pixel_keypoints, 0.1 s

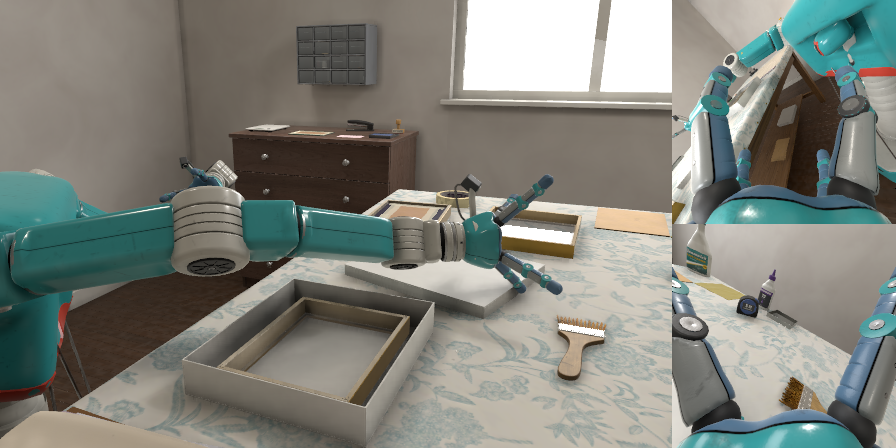R 312 22 799, 100 -3 -1, 1 62 -79, 126, tips 0 -104 100, 104 0 100, 0 104 100, -103 0 101. L -325 -50 1241, -7 35 -93, -99 -11 4, 126, tips 0 73 123, 73 0 123, 0 -73 123, -73 0 123. Camera 361, -1 -96 -28

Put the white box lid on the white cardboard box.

R613522500680476502709570502t500499498i501500498m500502498r498500498 L374444500328461500390471500
